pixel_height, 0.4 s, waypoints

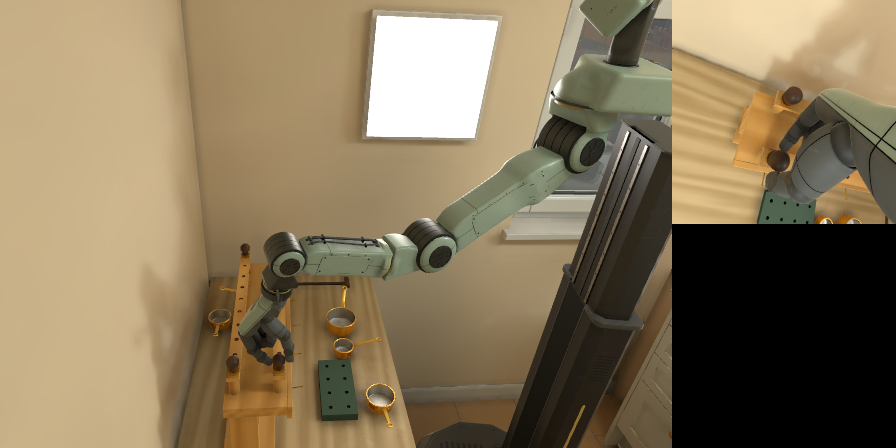R -87 797 772, 43 90 -9, -88 44 20, 19, tips 20 29 149, 20 83 150, 8 53 89, -13 48 79. Base. Camera 1147, 3 51 86, 100 -5 0

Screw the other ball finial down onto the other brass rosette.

R276357350499431500501t501500500i501500500m500500500r500500500 B500500500
